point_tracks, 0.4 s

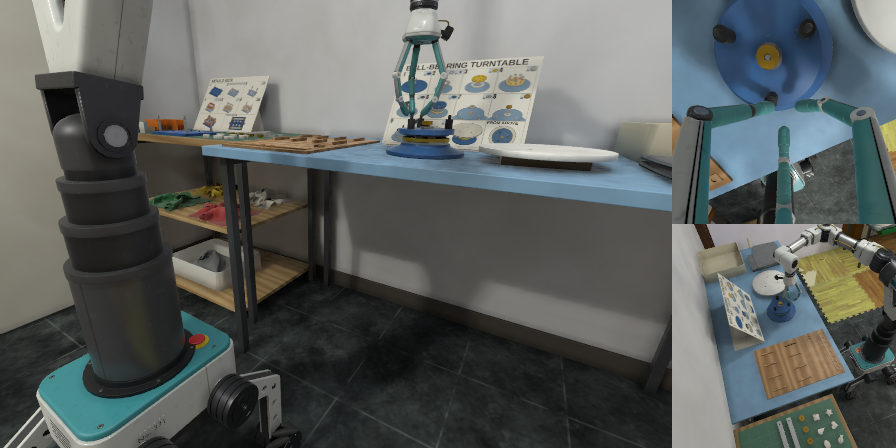R 187 -272 762, -1 94 35, -1 35 -94, 30, tips 0 -20 198, 19 11 200, -20 11 200. Base. Camera 879, 2 -94 -33
0: (418.4, 53.2, 0.721)
1: (411.0, 109.3, 0.786)
2: (415.6, 109.6, 0.739)
3: (0.000, -0.020, 0.198)
4: (0.019, 0.011, 0.200)
5: (-0.020, 0.011, 0.200)
base: (0.000, 0.000, 0.000)

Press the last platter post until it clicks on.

0: (419.1, 53.8, 0.721)
1: (411.2, 109.9, 0.789)
2: (416.4, 110.0, 0.736)
3: (0.000, -0.029, 0.202)
4: (0.020, 0.012, 0.200)
